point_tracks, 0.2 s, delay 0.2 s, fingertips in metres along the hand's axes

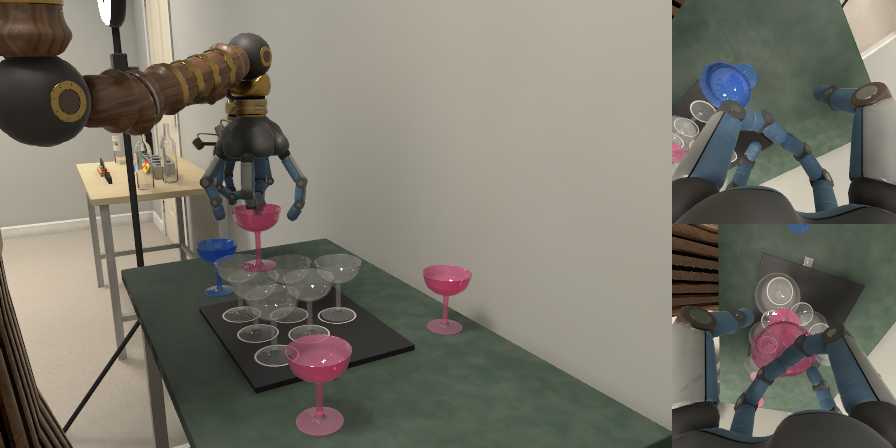R -152 -24 1057, 1 97 26, 100 0 -5, 117, tips 0 -69 179, 8 0 149, 0 68 179, -8 0 148. L -222 -50 1349, 1 97 26, -57 -21 79, 116, tips 0 68 179, 8 0 148, 0 -68 179, -8 0 149. Base. Camera 486, -1 -97 -26
0: (252.0, 147.3, 1.026)
1: (219.5, 210.4, 1.060)
2: (291.0, 210.5, 1.054)
3 thumb: (0.000, -0.069, 0.179)
4 index: (0.008, 0.000, 0.149)
5 middle: (0.000, 0.068, 0.179)
6 ring: (-0.008, 0.000, 0.148)
10: (241.0, 153.0, 1.317)
11: (231.6, 197.5, 1.403)
12: (256.5, 207.5, 1.295)
13 thumb: (0.000, 0.068, 0.179)
14 index: (0.008, 0.000, 0.148)
15 middle: (0.000, -0.068, 0.179)
16 ring: (-0.008, 0.000, 0.149)
base: (0.000, 0.000, 0.000)

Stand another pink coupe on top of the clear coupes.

0: (252.5, 139.8, 1.019)
1: (220.2, 203.6, 1.052)
2: (291.2, 203.6, 1.046)
3 thumb: (0.000, -0.067, 0.179)
4 index: (0.000, 0.000, 0.142)
6 ring: (-0.002, 0.000, 0.143)
10: (236.9, 156.6, 1.305)
11: (227.8, 201.3, 1.390)
12: (252.5, 211.8, 1.282)
14 index: (0.002, 0.000, 0.142)
16 ring: (0.000, 0.000, 0.142)
